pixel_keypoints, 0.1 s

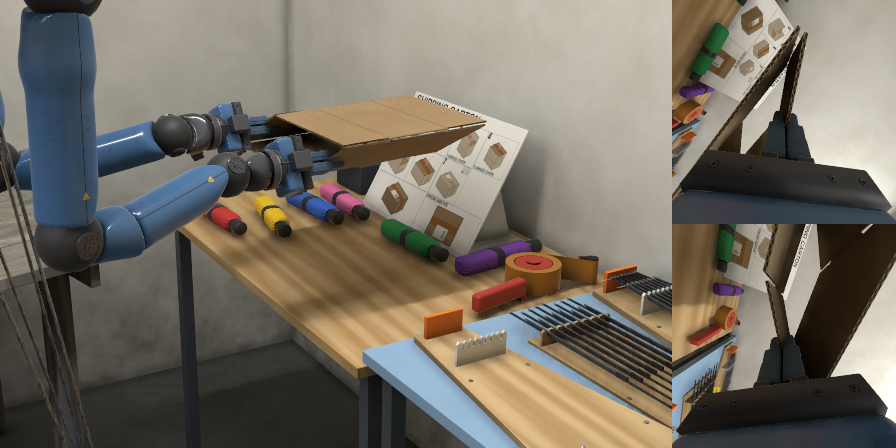R -4 -112 1879, 79 -14 60, -25 -96 11, 7. L -126 -194 2078, 79 -14 59, -25 -96 11, 7. Base. Camera 821, 0 -94 -34

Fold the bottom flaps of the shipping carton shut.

R442401497499398497495383496 L383346497434332497436346497 B500500500
